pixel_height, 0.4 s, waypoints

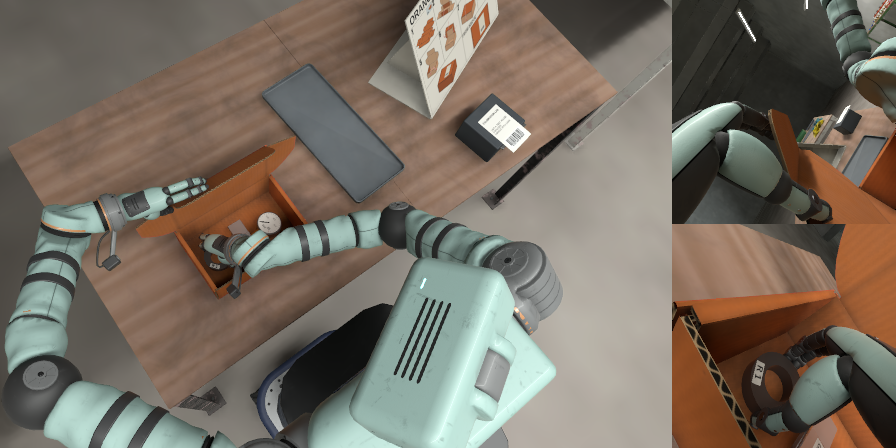R -125 1165 340, 0 100 0, -83 0 55, 53, tips 13 7 105, 17 74 106, 4 73 105. L -170 931 380, 54 72 45, -72 67 -21, 81, tips 17 7 104, 16 -90 104, 4 -89 106. Base. Camera 1179, 11 93 34, 99 -12 0

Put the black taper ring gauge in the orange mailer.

R219256008500500499485t502526496i501484499m501489498 L185196237489508530500t486503497i504502501m500500500 B500500500
